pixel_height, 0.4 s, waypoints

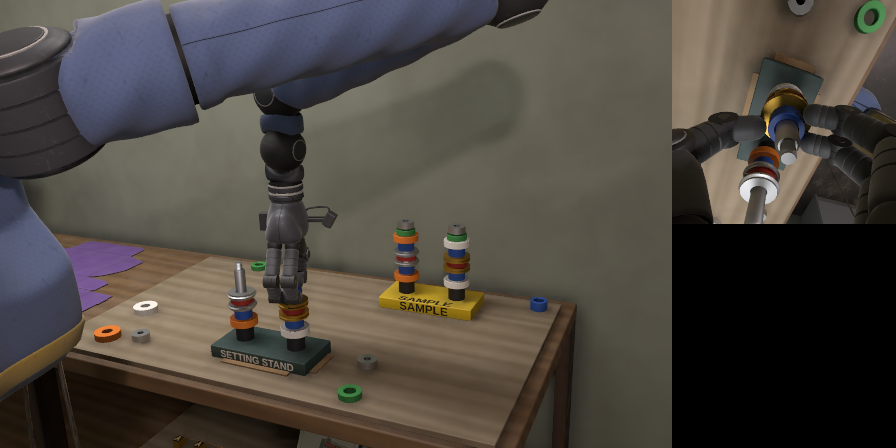R -99 475 1156, 0 100 -1, -20 -1 -98, 32, tips 0 -28 158, 15 27 160, -15 26 160. Base. Camera 612, -1 29 96, 100 5 0

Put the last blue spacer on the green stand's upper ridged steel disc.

R295251215500499500509t500495501i500504500m500505500 B500500500
